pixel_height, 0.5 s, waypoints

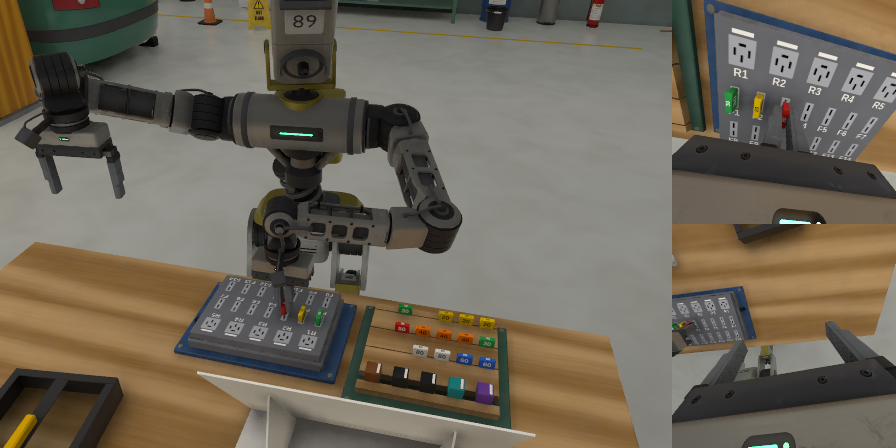R -442 475 835, 0 100 0, -99 0 12, 110. L -93 721 804, 0 100 0, -97 0 23, 8. Base. Camera 790, 1 55 84, 100 -1 0

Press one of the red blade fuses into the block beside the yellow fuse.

R087187315 L284308056500500500492 B500500500
